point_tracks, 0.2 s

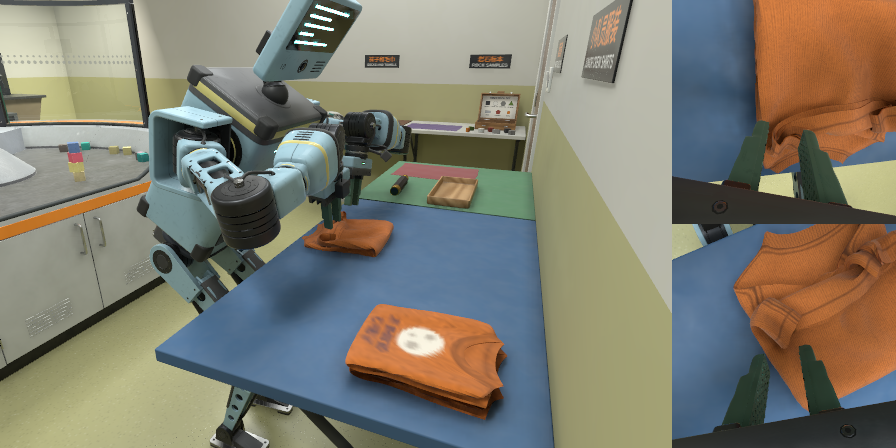R -8 -10 1027, 7 83 55, 53 -50 69, 28. L 44 -64 1173, -10 98 14, -52 7 -85, 28. Base. Camera 439, 0 -94 -35
0: (327.9, 175.1, 0.961)
1: (326.4, 223.9, 1.010)
2: (336.8, 214.3, 1.043)
10: (355.2, 156.7, 1.156)
11: (346.4, 200.2, 1.153)
12: (354.9, 199.8, 1.194)
base: (0.000, 0.000, 0.000)

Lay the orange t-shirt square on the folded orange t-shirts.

0: (328.6, 175.0, 0.958)
1: (326.3, 223.5, 1.010)
2: (339.1, 214.6, 1.039)
10: (356.1, 156.4, 1.155)
11: (346.2, 199.8, 1.153)
12: (356.9, 199.8, 1.190)
